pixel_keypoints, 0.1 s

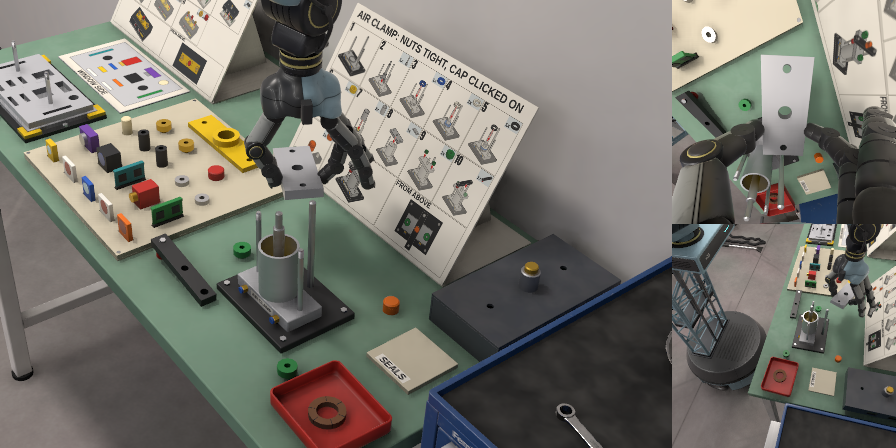R -54 -77 1513, -3 80 59, 98 -8 16, 51, tips 0 -38 175, 30 108 170, 0 36 177, -30 97 174. Base. Camera 981, 4 -80 -60

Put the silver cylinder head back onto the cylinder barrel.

R473295468453408468489399472t500536487i500501500m500448476r500498501 B500500500
